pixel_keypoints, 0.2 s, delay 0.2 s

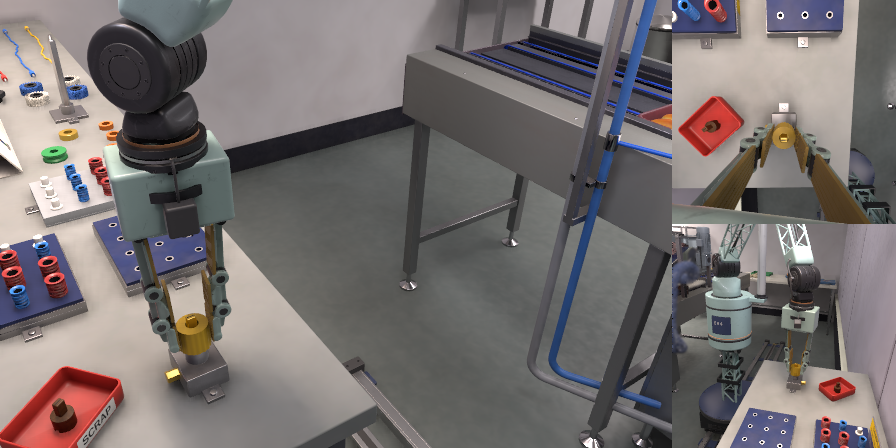R -181 126 758, -1 84 54, 91 -21 35, 39. Camera 601, 1 -84 -54

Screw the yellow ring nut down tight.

R344531500338642520374652480
